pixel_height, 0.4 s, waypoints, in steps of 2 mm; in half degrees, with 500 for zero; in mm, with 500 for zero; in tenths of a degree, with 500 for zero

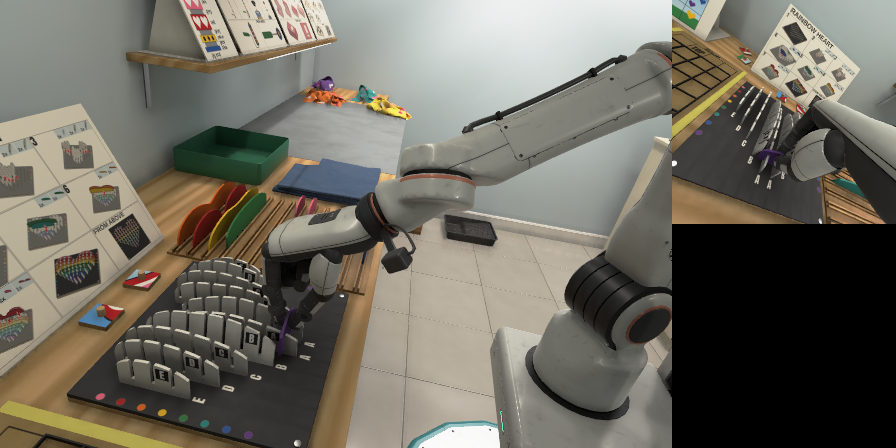R -20 407 476, -10 99 2, -96 -10 28, 0, tips 21 57 176, 23 77 178, 9 64 89, -14 61 80, -31 59 72. Base. Camera 1302, 5 46 89, 99 -12 0

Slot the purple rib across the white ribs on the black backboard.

R289322440500500500500t502514495i502485494m500499500r500500500l501499500 B500500500
